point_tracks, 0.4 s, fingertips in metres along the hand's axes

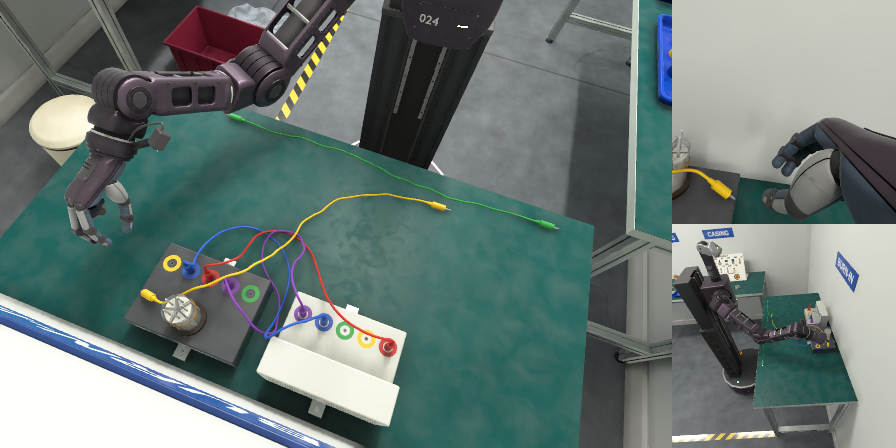R -334 12 587, 8 79 60, -64 50 -58, 21, tips 13 23 105, 20 56 106, 6 56 105, -8 34 56, -18 33 50. Base. Camera 713, 6 -44 -90
0: (75.4, 160.1, 0.514)
1: (126.6, 224.0, 0.599)
2: (100.2, 238.0, 0.575)
3 thumb: (0.013, 0.023, 0.105)
4 index: (0.020, 0.056, 0.106)
5 middle: (0.006, 0.056, 0.105)
6 ring: (-0.008, 0.034, 0.056)
7 little: (-0.018, 0.033, 0.050)
base: (0.000, 0.000, 0.000)

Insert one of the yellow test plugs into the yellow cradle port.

0: (94.8, 208.2, 0.551)
1: (140.0, 262.6, 0.635)
2: (115.7, 277.1, 0.611)
5 middle: (0.006, 0.057, 0.106)
7 little: (-0.017, 0.033, 0.050)
